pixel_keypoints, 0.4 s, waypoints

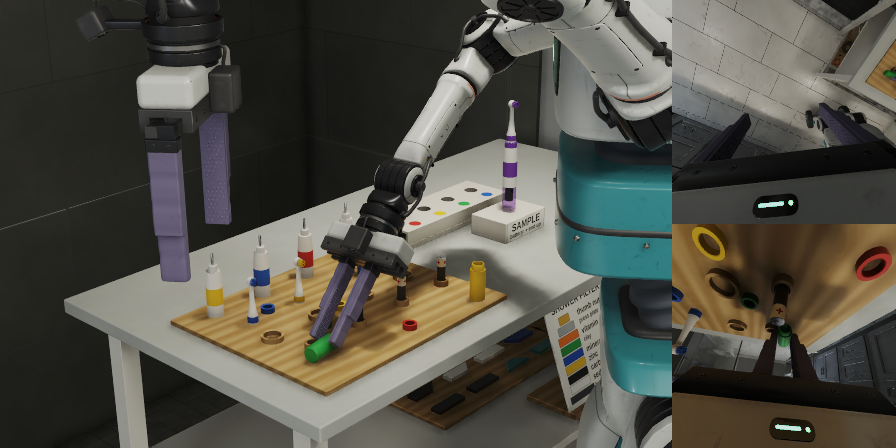R -12 160 1626, -41 87 -27, 80 21 -57, 23. L -127 12 1027, 2 93 36, 17 -36 92, 128. Base. Camera 769, -2 -93 -36

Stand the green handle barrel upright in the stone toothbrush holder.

R526480484491590486502596494 L352328500 B499500500
